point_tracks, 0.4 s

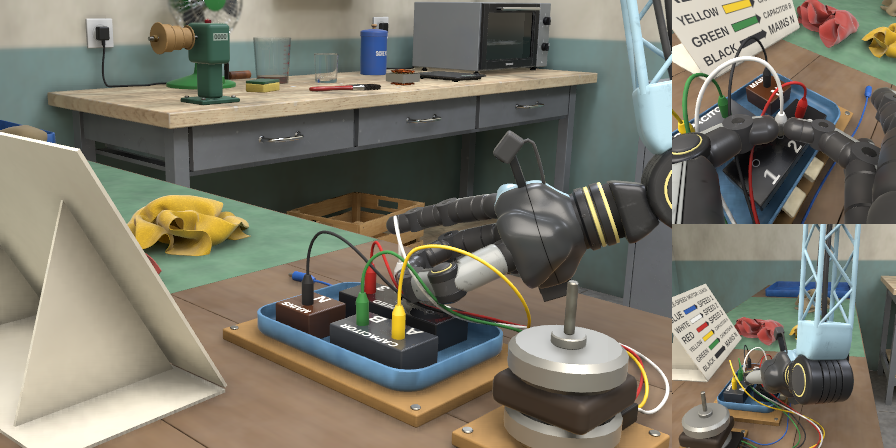R 67 51 850, -91 31 26, 18 -27 95, 3, tips 0 -17 159, 30 94 176, 0 9 162, -30 94 176. Base. Camera 333, 1 -97 -25
0: (521.0, 238.3, 0.818)
1: (401.8, 278.8, 0.839)
2: (404.4, 271.1, 0.861)
3: (0.000, -0.017, 0.159)
4: (0.030, 0.094, 0.176)
5: (0.000, 0.009, 0.162)
6: (-0.030, 0.094, 0.176)
base: (0.000, 0.000, 0.000)

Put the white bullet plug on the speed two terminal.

0: (521.0, 246.9, 0.820)
1: (402.3, 286.6, 0.843)
2: (404.5, 279.8, 0.862)
3: (0.000, -0.005, 0.152)
5: (0.000, -0.009, 0.150)
